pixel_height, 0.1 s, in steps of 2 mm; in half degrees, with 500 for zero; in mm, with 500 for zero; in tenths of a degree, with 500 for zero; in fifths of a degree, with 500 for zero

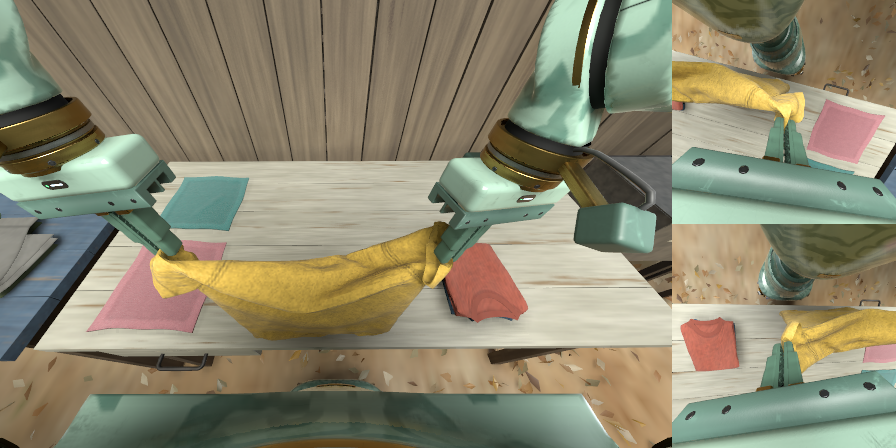R 143 246 148, -14 98 -11, -96 -16 -25, 3. L -206 227 146, 13 99 -9, -99 13 -2, 4. Base. Head 0 52. Camera 1381, 0 79 61, 100 0 0

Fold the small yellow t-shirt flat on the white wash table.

R442246563502500500497 L172240572503500501502 B500500500
